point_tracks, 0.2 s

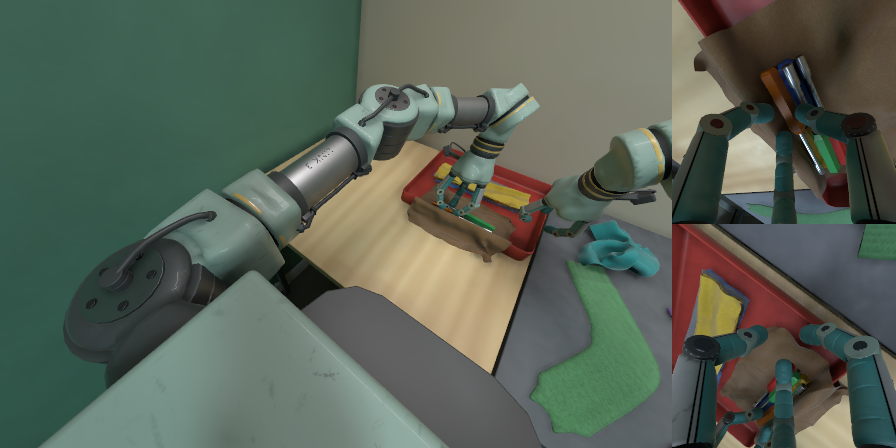R 481 -13 523, 20 34 92, -60 78 -16, 36, tips 0 -26 146, 23 13 147, -23 13 147. L 308 -47 598, -13 74 66, 61 -46 64, 24, tips 0 21 147, 17 -9 147, -18 -10 146. Base. Camera 482, 0 -64 -77
0: (582.8, 193.6, 0.413)
1: (546.3, 208.2, 0.527)
2: (535.5, 226.9, 0.518)
3: (0.000, -0.026, 0.146)
4: (0.023, 0.013, 0.147)
5: (-0.023, 0.013, 0.147)
10: (474.7, 164.2, 0.519)
11: (452.7, 201.9, 0.613)
12: (448.1, 208.8, 0.584)
13: (0.000, 0.021, 0.147)
14: (0.017, -0.009, 0.147)
15: (-0.018, -0.010, 0.146)
base: (0.000, 0.000, 0.000)

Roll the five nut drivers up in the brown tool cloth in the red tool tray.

0: (582.3, 193.5, 0.413)
1: (546.0, 208.0, 0.528)
2: (535.2, 226.7, 0.519)
4: (0.023, 0.013, 0.146)
10: (476.2, 160.6, 0.513)
11: (454.7, 198.0, 0.612)
12: (448.3, 207.4, 0.573)
13: (0.000, 0.029, 0.147)
14: (0.025, -0.017, 0.147)
15: (-0.023, -0.013, 0.147)
